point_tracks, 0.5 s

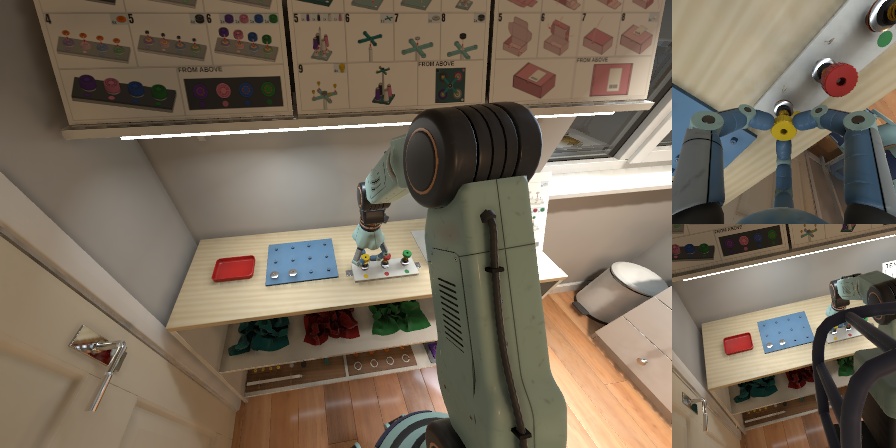R 96 114 770, 0 74 67, 35 63 -70, 24, tips 0 -21 132, 17 10 132, -18 10 133. Base. Head -25 42. Camera 666, 0 -74 -67
0: (368.0, 231.6, 0.690)
1: (361.7, 253.3, 0.785)
2: (367.7, 263.2, 0.755)
3: (0.000, -0.021, 0.132)
4: (0.017, 0.010, 0.132)
5: (-0.018, 0.010, 0.133)
base: (0.000, 0.000, 0.000)
head: (-0.435, 0.732)

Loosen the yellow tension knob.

0: (368.0, 231.3, 0.690)
1: (361.2, 255.7, 0.777)
2: (368.0, 260.1, 0.763)
3: (0.000, -0.017, 0.130)
4: (0.010, 0.006, 0.128)
5: (-0.011, 0.006, 0.129)
